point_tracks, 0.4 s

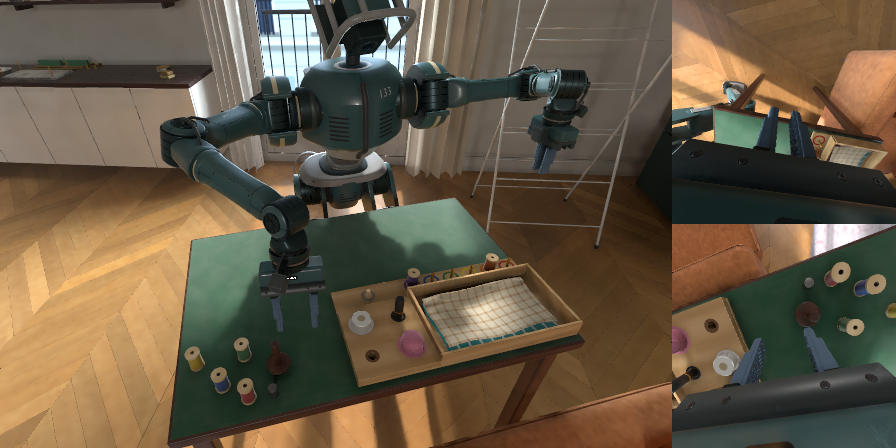R -72 180 692, 5 92 38, -99 9 -9, 52. L 529 -147 965, 4 80 60, 23 58 -78, 16. Base. Camera 666, -3 -80 -61
0: (290.0, 263.2, 0.646)
1: (315.7, 317.9, 0.696)
2: (276.8, 322.6, 0.689)
10: (554.4, 121.3, 0.894)
11: (544.4, 169.2, 0.951)
12: (535.2, 162.9, 0.979)
base: (0.000, 0.000, 0.000)

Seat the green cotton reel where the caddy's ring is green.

0: (245.4, 263.2, 0.648)
1: (271.8, 320.3, 0.693)
2: (233.1, 321.0, 0.693)
10: (554.4, 121.2, 0.893)
11: (544.4, 169.1, 0.951)
12: (535.2, 162.8, 0.979)
